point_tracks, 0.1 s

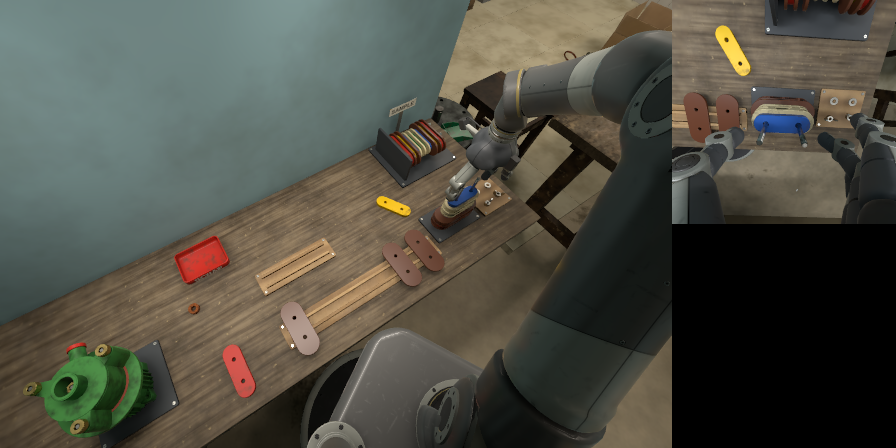R 356 -107 827, 0 49 87, 84 -47 26, 100, tips 0 -66 176, 30 95 176, 0 57 178, -30 99 175. Base. Head 29 60. Camera 846, 0 -50 -87
0: (489.6, 150.9, 0.722)
1: (453.3, 192.5, 0.812)
2: (486.6, 172.6, 0.843)
3: (0.000, -0.066, 0.176)
4: (0.030, 0.095, 0.176)
5: (0.000, 0.057, 0.178)
6: (-0.030, 0.099, 0.175)
base: (0.000, 0.000, 0.000)
head: (0.507, 1.049)

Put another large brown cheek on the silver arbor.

0: (489.2, 143.6, 0.681)
1: (447.9, 192.7, 0.763)
2: (488.2, 164.1, 0.808)
3: (0.000, -0.083, 0.176)
4: (0.030, 0.112, 0.167)
5: (0.000, 0.078, 0.178)
6: (-0.030, 0.118, 0.163)
